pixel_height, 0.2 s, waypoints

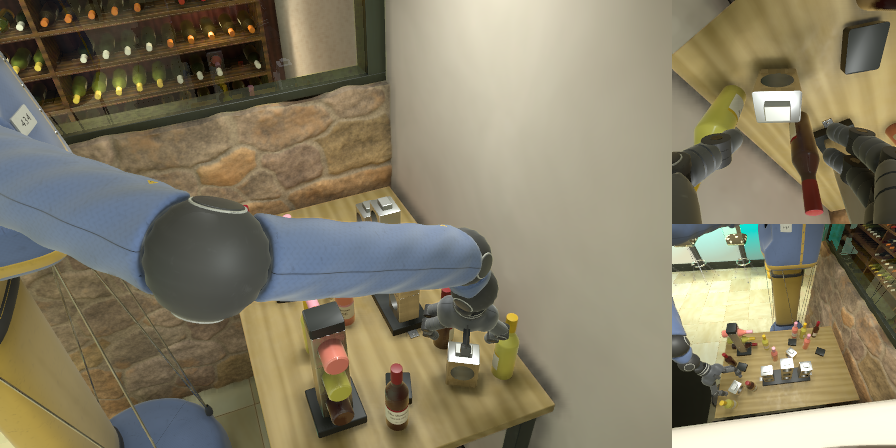R 198 859 712, 7 91 41, -96 -4 27, 91, tips 0 -57 176, 15 56 178, -15 56 178. Base. Camera 1010, -5 61 79, 100 8 0

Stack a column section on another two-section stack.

R464340129502492494501t500500500i500500500m500500500 B500500500
